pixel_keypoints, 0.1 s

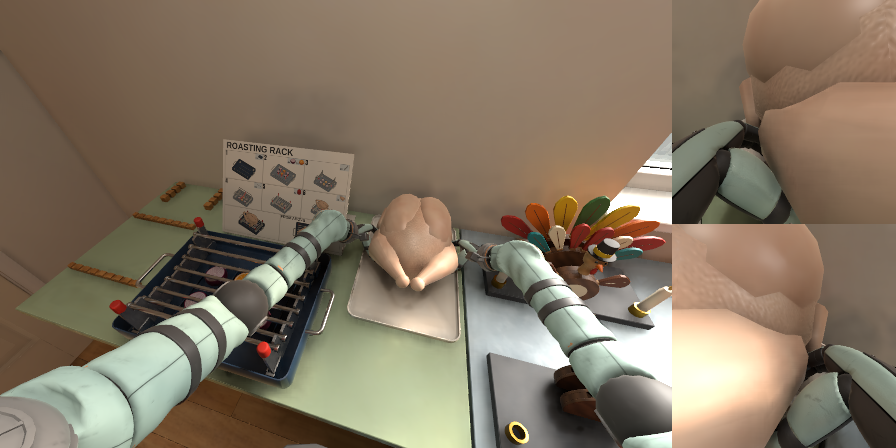R 304 105 733, -48 58 66, 15 -68 72, 66, tips 21 2 104, 18 80 106, 3 81 105. L 117 73 778, 49 76 43, -40 63 -66, 66, tips 21 -2 105, 18 -81 105, 4 -81 105. Base. Head 16 37. Camera 627, -3 -73 -68

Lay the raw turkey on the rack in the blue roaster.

R642522506607575499603536507t500500500i500500500m500500500 L521491503537550501545523493t500500500i500500500m500500500
